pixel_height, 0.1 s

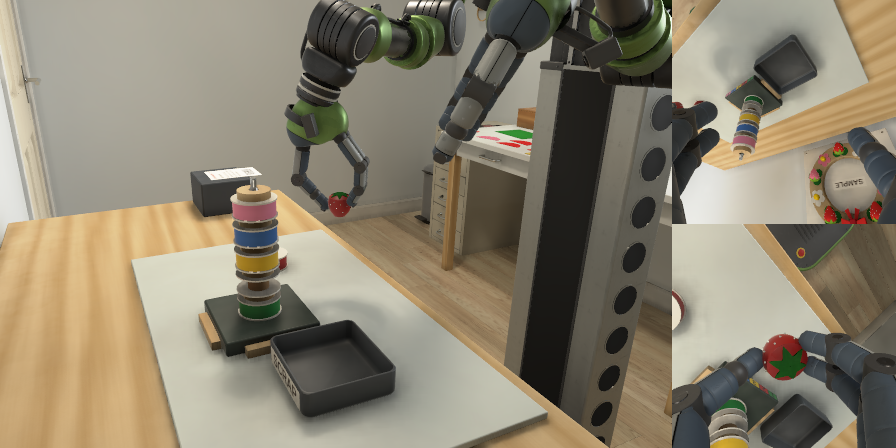R 4 240 775, 27 96 -5, 94 -28 -19, 27, tips 0 -23 145, 12 20 146, -12 21 146. L 109 91 496, -42 90 13, -29 0 -96, 103, tips 0 61 146, 12 -59 147, -12 -59 147. Base. Camera 388, 0 34 94, 100 0 0

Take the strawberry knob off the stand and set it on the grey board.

R338204136500500500485t500508498i500494499m500493498 L453144285500500500501t500501500i500500500m500500500 B500500500
